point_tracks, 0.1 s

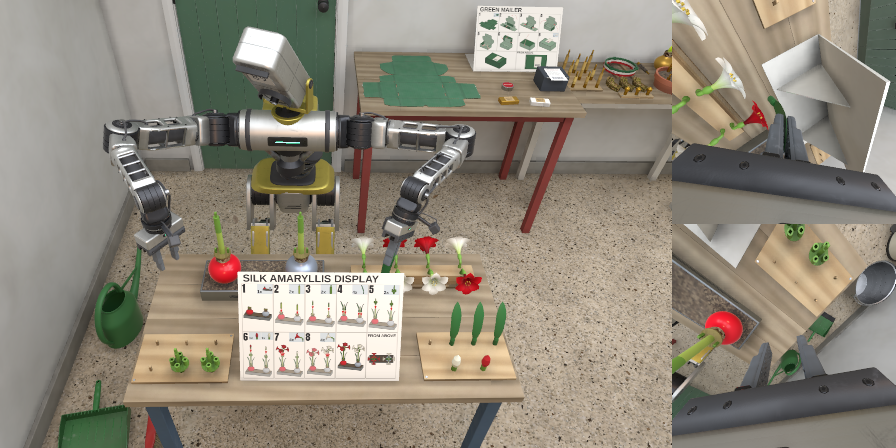R -432 93 1340, -3 73 68, -59 54 -60, 36. L 144 99 1428, -29 90 32, -51 14 -85, 4. Base. Camera 1254, 3 -73 -68
0: (157.4, 225.0, 1.259)
1: (175.3, 252.8, 1.357)
2: (158.1, 265.5, 1.323)
10: (402.2, 219.7, 1.389)
11: (385.8, 260.2, 1.417)
12: (389.5, 258.4, 1.438)
base: (0.000, 0.000, 0.000)

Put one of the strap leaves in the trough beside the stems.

0: (157.4, 225.0, 1.258)
1: (175.4, 252.9, 1.357)
2: (158.2, 265.6, 1.323)
10: (386.6, 210.7, 1.383)
11: (365.5, 247.7, 1.423)
12: (370.2, 247.2, 1.438)
